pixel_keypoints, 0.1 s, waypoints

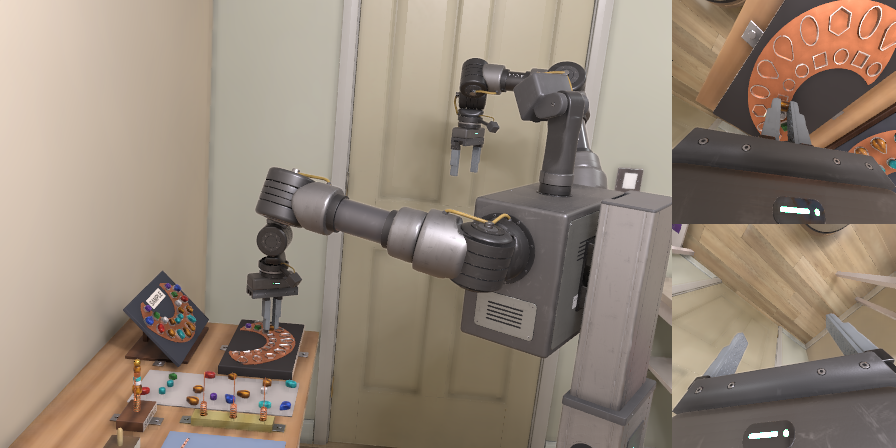R 367 -155 1971, -7 97 23, -62 14 -77, 110. L -153 233 1618, -7 97 23, -90 4 -43, 11. Base. Camera 670, 7 -97 -23

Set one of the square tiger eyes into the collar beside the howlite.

R631355500 L437577502431649504438649501 B500500500
